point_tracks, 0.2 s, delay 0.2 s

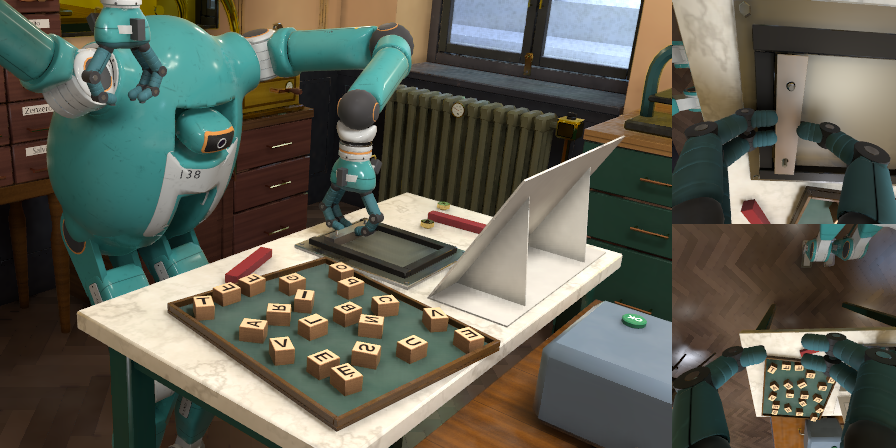R -330 -189 1196, -6 94 34, 61 -24 76, 34, tips 0 -26 130, 12 25 131, -12 25 131. L 26 17 1435, -6 94 35, 78 26 -57, 18, tips 0 21 129, 12 -14 131, -12 -14 131. Base. Camera 523, 6 -94 -34
0: (121.1, 23.5, 1.154)
1: (109.7, 104.4, 1.175)
2: (137.8, 100.3, 1.216)
3: (0.000, -0.026, 0.130)
4: (0.012, 0.025, 0.131)
5: (-0.012, 0.025, 0.131)
10: (352.9, 170.6, 1.393)
11: (356.7, 234.6, 1.424)
12: (340.8, 229.2, 1.446)
13: (0.000, 0.021, 0.129)
14: (0.012, -0.014, 0.131)
15: (-0.012, -0.014, 0.131)
base: (0.000, 0.000, 0.000)

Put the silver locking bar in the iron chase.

0: (121.1, 20.2, 1.153)
1: (108.1, 101.4, 1.171)
2: (139.1, 97.0, 1.216)
3: (0.000, -0.029, 0.130)
4: (0.012, 0.028, 0.131)
5: (-0.012, 0.028, 0.131)
10: (352.9, 169.7, 1.392)
11: (357.1, 234.0, 1.423)
12: (340.3, 228.3, 1.446)
13: (0.000, 0.023, 0.129)
14: (0.012, -0.015, 0.131)
15: (-0.012, -0.015, 0.131)
